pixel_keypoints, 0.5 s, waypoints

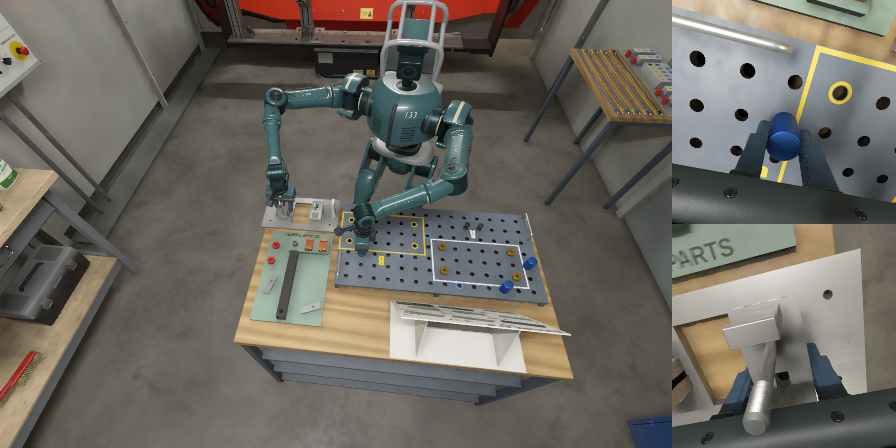R -215 -65 1350, 3 58 81, -99 -7 8, 45. L 96 91 1187, 3 58 82, 11 -81 57, 31. Base. Camera 1915, -3 -57 -82

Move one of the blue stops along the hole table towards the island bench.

R443447498455475499443475498 L526508502525525504524546499 B500500500
